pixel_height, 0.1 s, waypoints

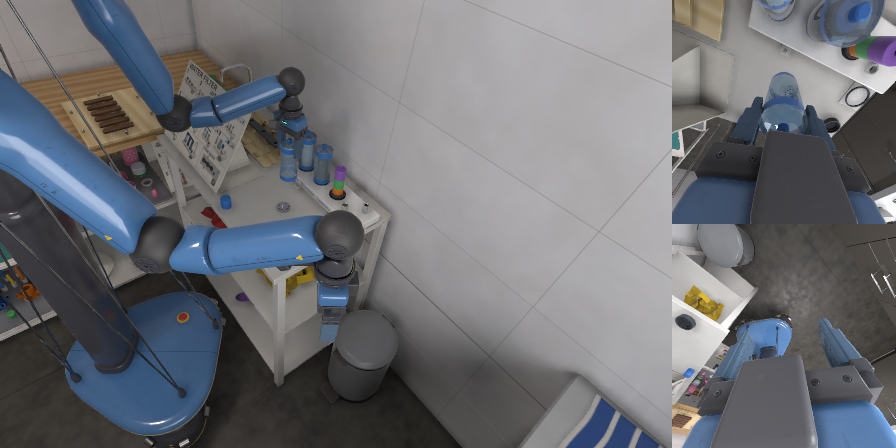R 53 664 400, 0 100 0, 4 0 -100, 94. L -67 736 1012, 0 100 0, 79 0 -61, 58. Base. Camera 931, 8 72 69, 99 -11 0

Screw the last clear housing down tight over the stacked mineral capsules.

R326311266 L299146216500436499487 B500500500
